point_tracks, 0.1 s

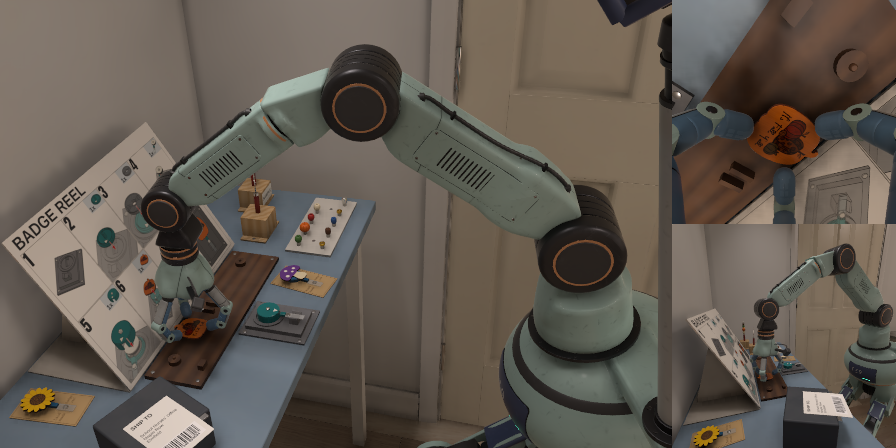R -246 176 1213, 2 84 54, -99 -4 9, 50, tips 0 -33 134, 29 17 134, -28 17 134. Camera 1578, -4 -84 -54
0: (181.9, 269.4, 1.148)
1: (211.3, 326.8, 1.210)
2: (171.3, 324.6, 1.216)
3: (0.000, -0.033, 0.134)
4: (0.029, 0.017, 0.134)
5: (-0.028, 0.017, 0.134)

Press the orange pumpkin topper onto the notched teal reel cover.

0: (181.1, 270.9, 1.151)
1: (211.4, 328.0, 1.212)
2: (171.5, 326.2, 1.219)
4: (0.029, 0.016, 0.134)
